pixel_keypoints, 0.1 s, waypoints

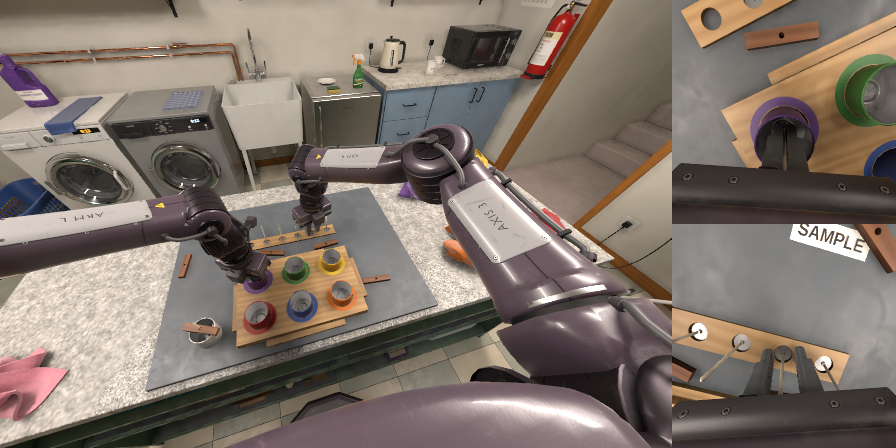R -78 20 751, -8 61 79, 81 -42 40, 24. L -216 147 615, 3 58 81, 97 18 -17, 2. Base. Camera 599, 0 -68 -74

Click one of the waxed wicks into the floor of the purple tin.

R475472499473510507478505494 L404550504425581502415578504 B500500500
